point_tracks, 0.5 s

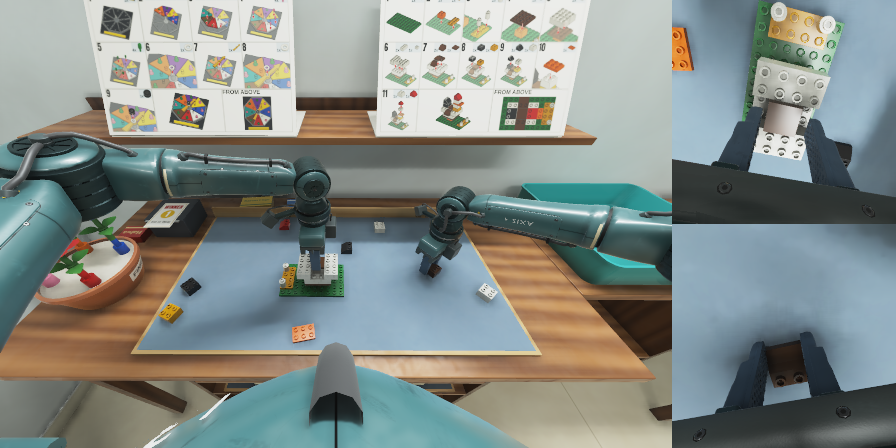R 251 114 607, 0 74 67, 80 -40 44, 31. L -45 77 525, 0 74 67, 1 -67 74, 41. Base. Head 0 42. Camera 511, 0 -74 -67
0: (441.8, 233.4, 0.527)
1: (421.8, 269.5, 0.596)
2: (433.5, 260.4, 0.619)
10: (312.5, 216.9, 0.445)
11: (316.9, 246.2, 0.548)
12: (314.9, 266.4, 0.502)
base: (0.000, 0.000, 0.000)
head: (0.000, 0.732)

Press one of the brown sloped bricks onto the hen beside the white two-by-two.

0: (441.7, 233.6, 0.528)
1: (425.4, 266.8, 0.604)
2: (430.1, 263.2, 0.613)
10: (298.3, 203.3, 0.466)
11: (304.9, 233.7, 0.570)
12: (309.8, 251.1, 0.526)
head: (0.002, 0.732)
